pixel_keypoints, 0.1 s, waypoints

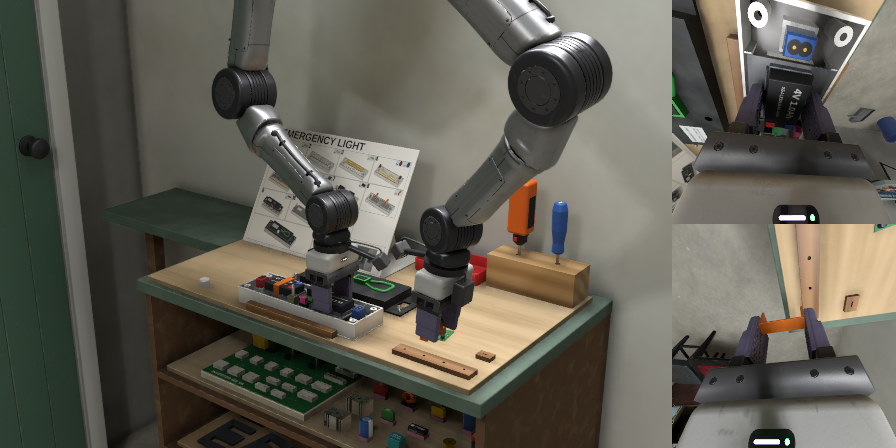R 163 163 1445, -8 91 40, 63 -26 73, 46. L -6 141 1678, 1 94 33, -62 26 -74, 50. Base. Camera 737, -1 -95 -33

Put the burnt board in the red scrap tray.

R609550500590658503608641497 L495512498484612498507594498 B500500500
